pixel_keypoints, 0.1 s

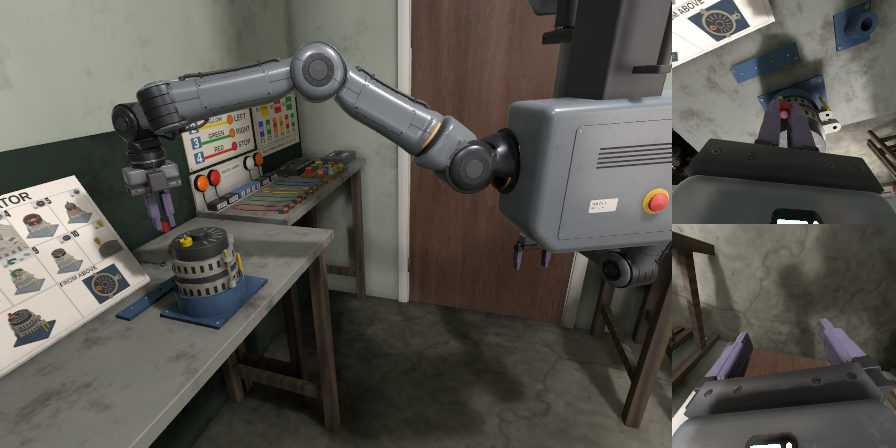R 718 149 1363, 7 92 38, -100 8 -2, 94. L -367 -5 787, 6 92 38, 78 -28 56, 16. Base. Camera 1288, -7 -92 -38

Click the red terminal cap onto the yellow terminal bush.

R696514500 L318396443339482441328486452
